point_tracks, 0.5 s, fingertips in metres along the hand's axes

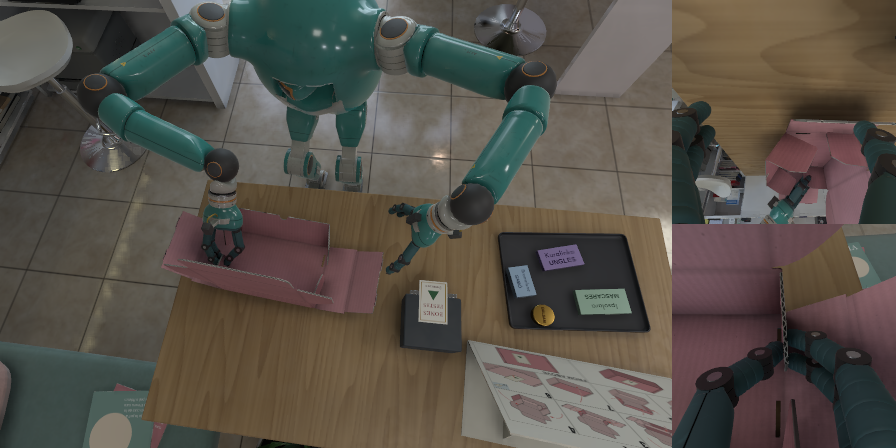R -269 85 891, -11 90 43, -99 -15 8, 0, tips 0 -7 146, 12 8 148, -12 8 146. L 133 35 840, -43 29 85, -16 90 -39, 125, tips 0 71 146, 12 -71 147, -12 -70 147. Base. Camera 891, -5 -37 -93
0: (221.9, 213.1, 0.840)
1: (227.2, 259.1, 0.891)
2: (219.2, 257.8, 0.892)
3 thumb: (0.000, -0.007, 0.146)
4 index: (0.012, 0.008, 0.148)
5 middle: (-0.012, 0.008, 0.146)
10: (427.9, 222.8, 0.738)
11: (390.2, 268.9, 0.812)
12: (396.8, 209.9, 0.869)
13 thumb: (0.000, 0.071, 0.146)
14 index: (0.012, -0.071, 0.147)
15 middle: (-0.012, -0.070, 0.147)
base: (0.000, 0.000, 0.000)

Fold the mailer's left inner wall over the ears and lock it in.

0: (222.5, 214.0, 0.844)
1: (227.9, 259.4, 0.896)
2: (219.9, 258.1, 0.898)
3 thumb: (0.000, 0.006, 0.140)
4 index: (0.012, -0.002, 0.144)
5 middle: (-0.012, -0.001, 0.142)
10: (414.6, 236.3, 0.782)
11: (380.8, 279.1, 0.857)
12: (384.5, 221.3, 0.911)
13 thumb: (0.000, 0.072, 0.145)
14 index: (0.012, -0.070, 0.147)
15 middle: (-0.012, -0.071, 0.147)
